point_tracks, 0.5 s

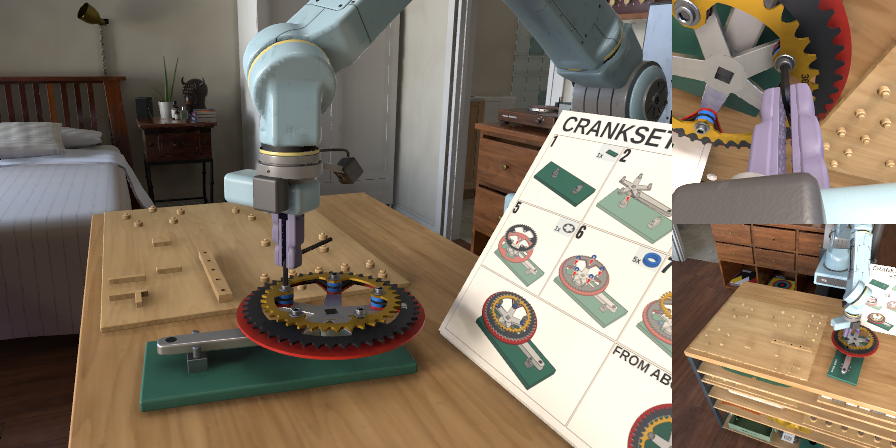R -51 35 627, -2 96 28, -85 -16 51, 4. Base. Camera 1156, 1 -96 -29
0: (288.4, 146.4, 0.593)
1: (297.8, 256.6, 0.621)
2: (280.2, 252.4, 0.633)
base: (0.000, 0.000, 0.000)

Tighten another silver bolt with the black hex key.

0: (289.2, 147.7, 0.586)
1: (289.1, 259.5, 0.612)
2: (290.3, 253.1, 0.631)
